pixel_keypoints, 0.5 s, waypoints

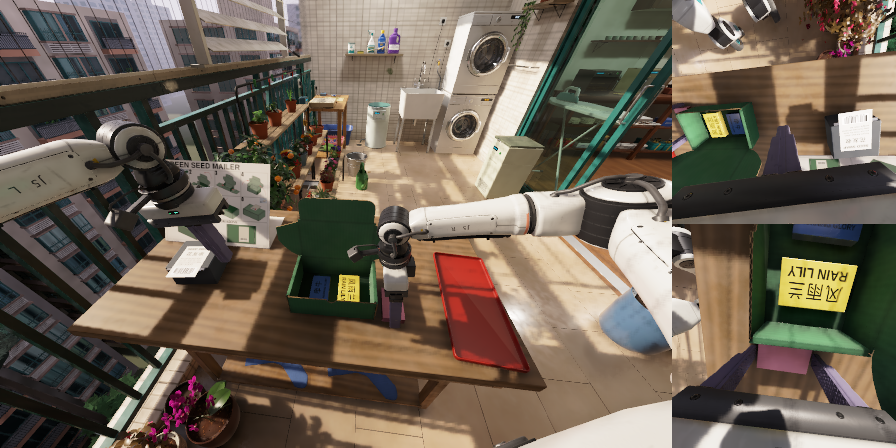R 150 207 588, 14 79 60, 12 -61 78, 102. L -247 69 497, 15 69 71, -99 7 14, 0. Base. Head -18 38. Camera 1362, 0 -79 -62

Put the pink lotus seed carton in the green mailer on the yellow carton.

R556571500558646506554590494 L356487500384545501394544499 B500500500 E501500
